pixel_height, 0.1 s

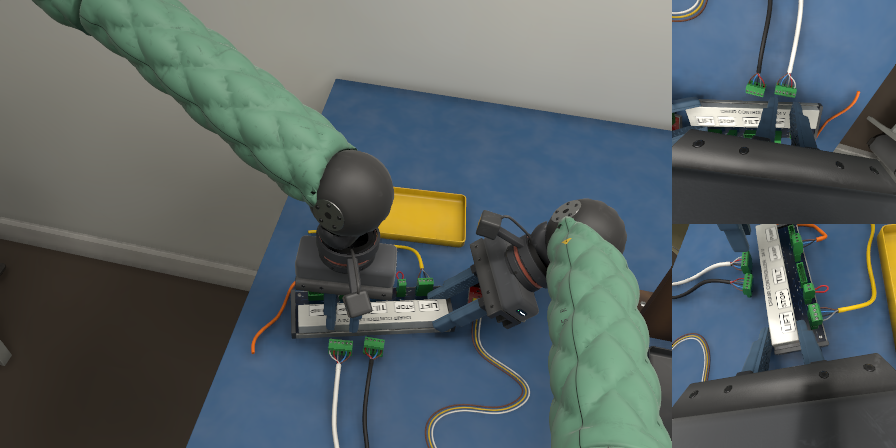R 149 699 459, -72 69 -4, -6 0 100, 34. L 16 666 421, -2 100 -10, -99 -1 12, 18. Camera 728, 1 75 66, 100 -1 0

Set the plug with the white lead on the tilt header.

R440308029500500500467 L342320061499497501500
